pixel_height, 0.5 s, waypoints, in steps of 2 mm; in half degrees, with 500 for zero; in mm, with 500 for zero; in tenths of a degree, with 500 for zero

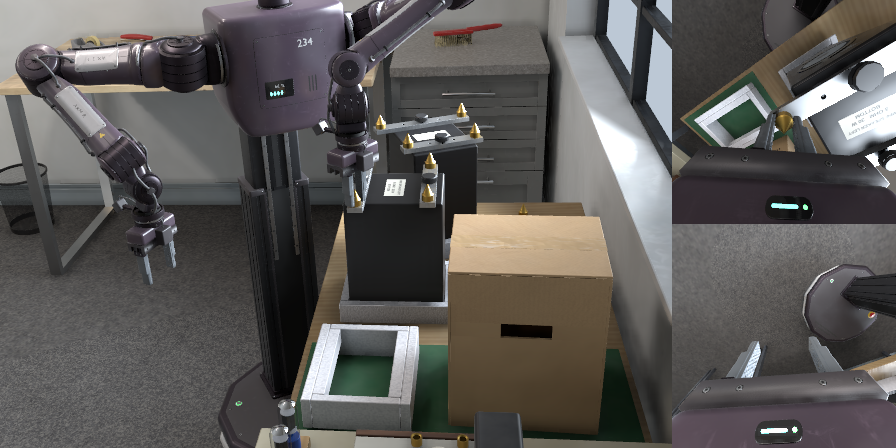R -454 900 1600, 1 100 0, 47 0 88, 70. L -9 762 1622, 0 100 0, 70 0 71, 24. Base. Camera 1790, -3 45 89, 100 7 0

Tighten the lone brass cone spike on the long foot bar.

R158269445 L354197514499617501476 B500500500
